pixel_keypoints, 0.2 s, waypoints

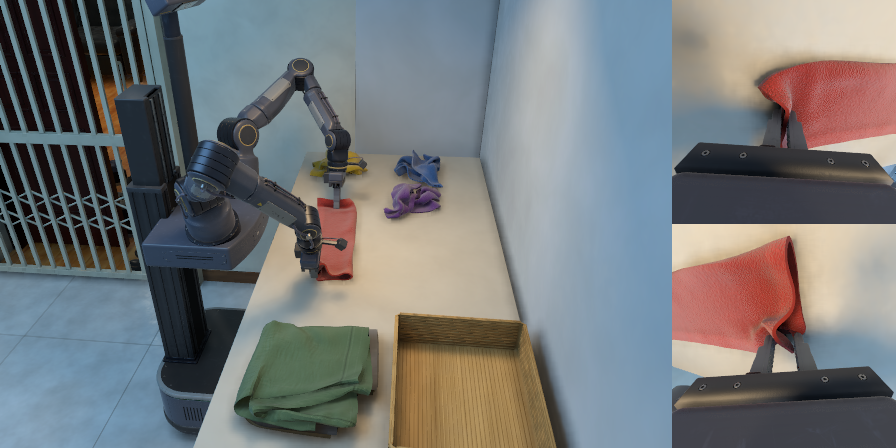R -61 130 1611, 6 60 80, -9 80 -59, 25. L 3 -67 1950, -2 96 27, -11 26 -96, 7. Base. Camera 973, -1 -85 -52

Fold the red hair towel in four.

R474531499479554501477578497 L500421500499472503500471498
